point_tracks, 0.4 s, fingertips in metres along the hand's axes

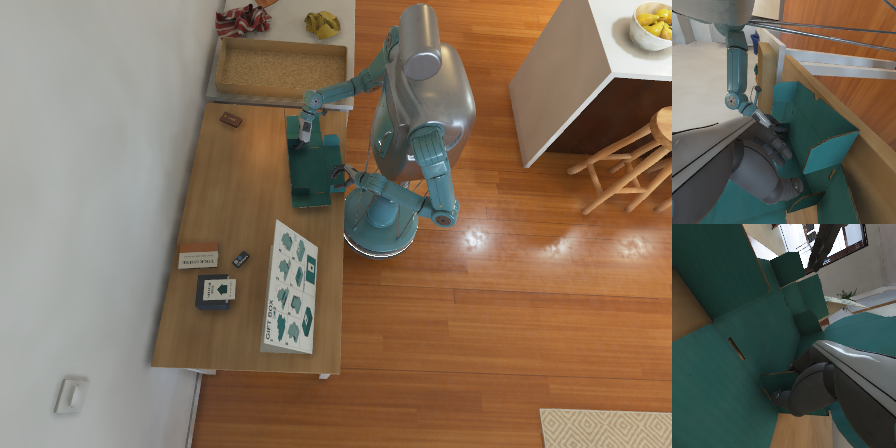R -176 -357 1812, -49 41 77, 6 90 -44, 0, tips 14 40 124, 21 52 126, 4 53 124. L -2 -178 1658, -74 35 58, 19 93 -33, 30, tips 15 -24 124, 21 -69 126, 4 -69 126. Base. Camera 1544, 6 -40 -91
0: (307.8, 129.1, 1.719)
1: (296.3, 142.9, 1.816)
2: (296.4, 146.4, 1.807)
3 thumb: (0.014, 0.040, 0.124)
4 index: (0.021, 0.052, 0.126)
5 middle: (0.004, 0.053, 0.124)
10: (356.5, 167.8, 1.588)
11: (335.6, 185.7, 1.650)
12: (333.3, 175.0, 1.666)
13 thumb: (0.015, -0.024, 0.124)
14 index: (0.021, -0.069, 0.126)
15 middle: (0.004, -0.069, 0.126)
base: (0.000, 0.000, 0.000)

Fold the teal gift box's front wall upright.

0: (307.8, 129.9, 1.725)
1: (296.7, 143.7, 1.823)
2: (296.7, 147.2, 1.814)
3 thumb: (0.025, 0.067, 0.110)
4 index: (0.019, 0.029, 0.114)
5 middle: (0.004, 0.046, 0.121)
10: (356.0, 169.2, 1.598)
11: (335.0, 186.6, 1.659)
12: (333.0, 176.3, 1.675)
13 thumb: (0.015, -0.026, 0.124)
14 index: (0.021, -0.068, 0.126)
15 middle: (0.004, -0.067, 0.126)
